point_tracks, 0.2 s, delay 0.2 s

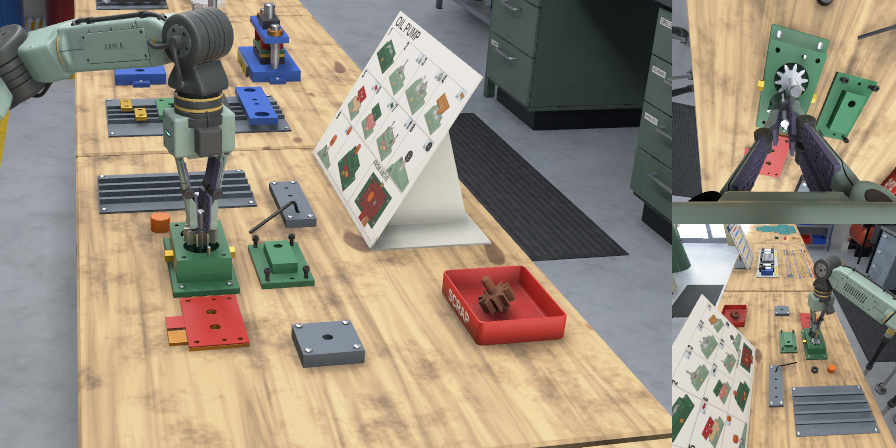R -186 -14 1449, -4 91 40, 90 -14 42, 10. Base. Camera 668, 4 -92 -40
0: (198.0, 129.3, 1.401)
1: (188.7, 214.2, 1.443)
2: (209.2, 211.2, 1.455)
base: (0.000, 0.000, 0.000)

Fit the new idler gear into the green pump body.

0: (198.2, 135.9, 1.404)
1: (192.2, 219.9, 1.449)
2: (206.1, 217.9, 1.457)
